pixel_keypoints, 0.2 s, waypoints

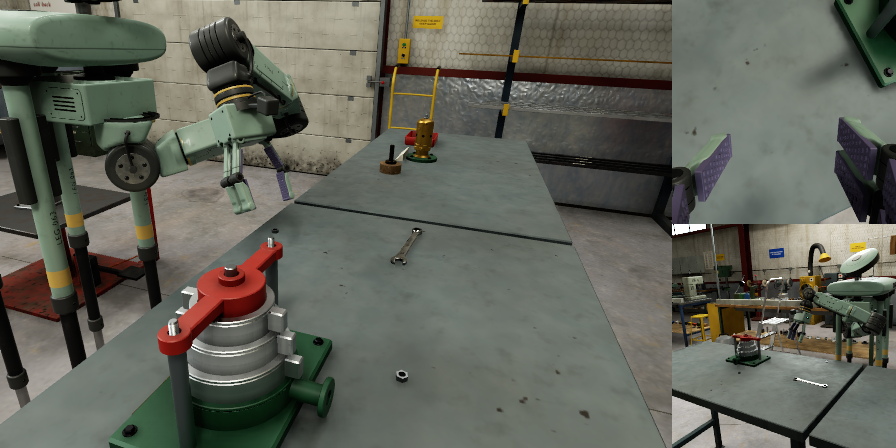R -113 -43 689, 28 96 8, -67 25 -70, 77. Base. Camera 359, 4 -92 -38

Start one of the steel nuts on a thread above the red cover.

R417354552452450572411468573 B500500500
